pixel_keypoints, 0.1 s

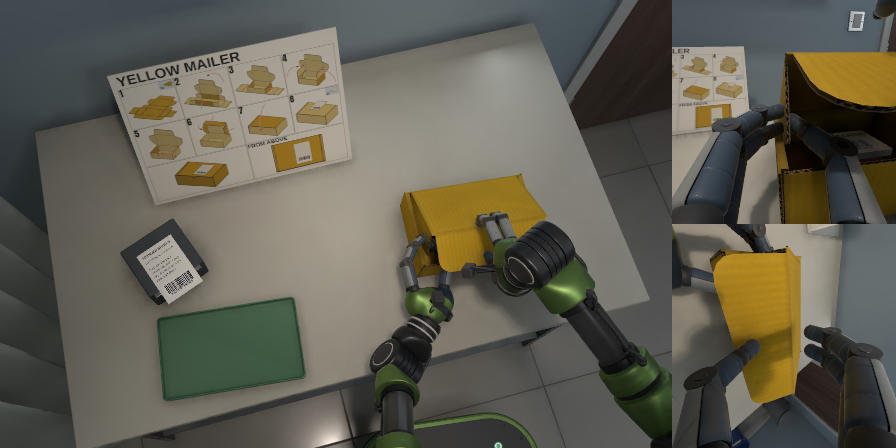R 268 26 1218, -14 -37 92, -14 -91 -38, 49, tips 0 -36 146, 12 30 147, -12 30 146. L 166 35 1301, -6 -98 20, 98 -2 17, 0, tips 0 9 145, 12 -6 144, -12 -6 146. Base. Camera 2144, 1 -33 -94

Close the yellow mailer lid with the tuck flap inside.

R677564495652548496650491494t500498500i500500500m500500500 L592621500592526500582526500t500483491i500517492m500504498 B500500500
